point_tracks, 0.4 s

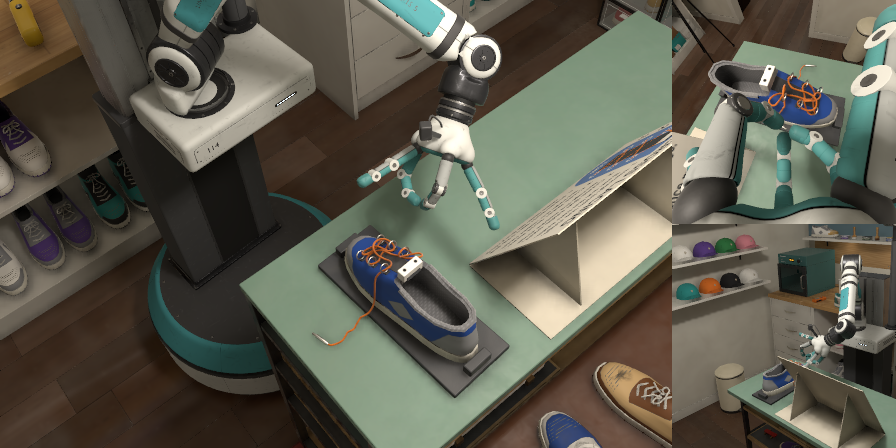R 139 -26 1179, -32 94 13, -13 -18 97, 12, tips 0 -14 133, 113 -37 129, 8 11 133, -8 11 132, -112 -37 129. Base. Camera 1114, -8 -58 -81
0: (445.3, 136.5, 1.163)
1: (422.8, 208.5, 1.163)
2: (417.9, 205.3, 1.195)
3: (0.000, -0.014, 0.133)
4: (0.113, -0.037, 0.129)
5: (0.008, 0.011, 0.133)
6: (-0.008, 0.011, 0.132)
7: (-0.112, -0.037, 0.129)
base: (0.000, 0.000, 0.000)

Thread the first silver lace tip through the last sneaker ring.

0: (447.0, 144.0, 1.173)
1: (428.3, 216.4, 1.176)
2: (412.6, 209.9, 1.195)
6: (-0.009, 0.012, 0.133)
7: (-0.113, -0.037, 0.129)
